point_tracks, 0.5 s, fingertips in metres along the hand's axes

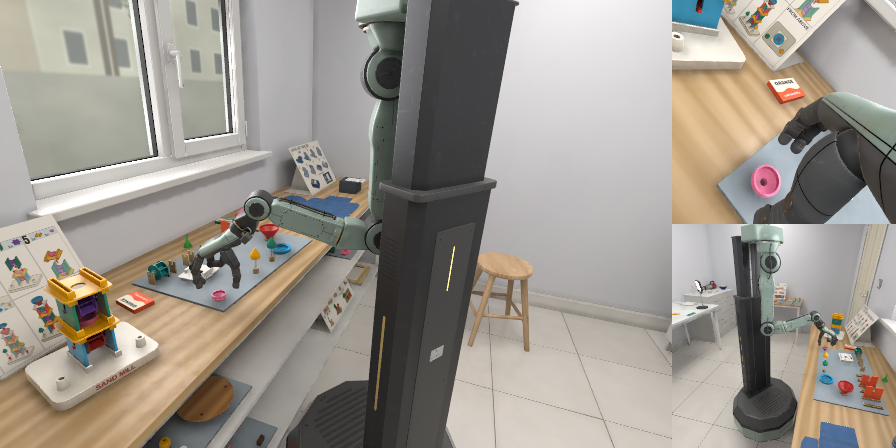R -337 166 1036, -3 94 35, -100 -5 2, 81, tips 20 5 149, 30 106 150, 8 106 149, -13 49 80. Base. Camera 595, 4 -94 -35
0: (213.5, 242.5, 0.994)
1: (234.6, 282.0, 1.035)
2: (199.3, 280.2, 1.037)
3 thumb: (0.020, 0.005, 0.149)
4 index: (0.030, 0.106, 0.150)
5 middle: (0.008, 0.106, 0.149)
6 ring: (-0.013, 0.049, 0.080)
base: (0.000, 0.000, 0.000)

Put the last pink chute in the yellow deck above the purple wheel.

0: (213.6, 244.3, 0.996)
1: (230.8, 283.5, 1.037)
2: (203.2, 282.0, 1.039)
3 thumb: (0.019, 0.019, 0.149)
4 index: (0.030, 0.095, 0.150)
5 middle: (0.008, 0.094, 0.150)
